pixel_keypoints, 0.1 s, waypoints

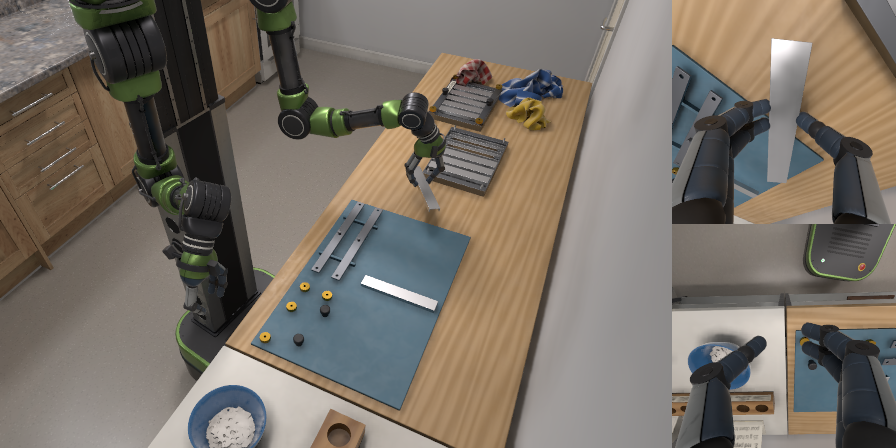R -275 162 1085, 1 72 69, 38 -64 67, 39, tips 0 -28 145, 12 27 147, -12 27 147. L 256 -133 1498, -9 77 64, 98 -4 19, 27, tips 0 22 145, 12 -22 146, -12 -22 147. Base. Camera 1904, 0 -72 -69

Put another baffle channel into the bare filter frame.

R362555500365626500380596500t500500500i500499500m500500500 L606359536602411534593412533t500484495i500511496m500513496 B500499500
